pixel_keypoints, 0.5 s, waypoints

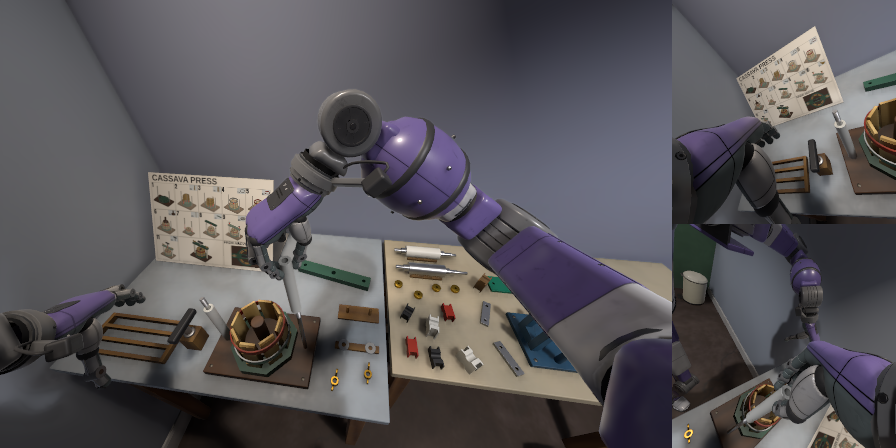R -78 64 349, 0 76 65, -92 25 -30, 13, tips 14 32 125, 24 59 126, 6 59 125, -10 40 63. L -371 197 392, 0 76 65, 29 62 -73, 96, tips 15 24 116, 21 -118 116, 4 -118 118, -13 -119 114. Base. Camera 606, 0 -76 -65

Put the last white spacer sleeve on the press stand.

R437477522456564511444570522t500505499i499496499m500498499r500500500 Lt500500500i500500500m500501500r500500500 B500500500
